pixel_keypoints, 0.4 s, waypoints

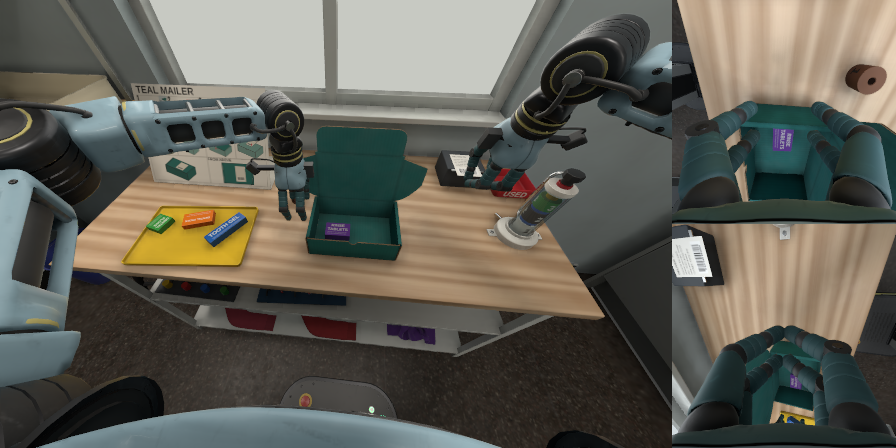R 287 -87 448, 2 41 91, -9 91 -41, 0, tips 19 -6 131, 19 7 131, -19 5 130, -19 -8 130. L -96 -48 560, 1 63 77, 2 -77 63, 55, tips 19 36 131, 19 -35 131, -19 -36 132, -19 36 131. Base. Head 6 50. Camera 521, 0 -63 -77

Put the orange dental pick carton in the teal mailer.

R685364500640428500642440500t500501499i500497499m500497499r500503499 L383409545405451540399485535t500500500i500500500m500500500 B500500500
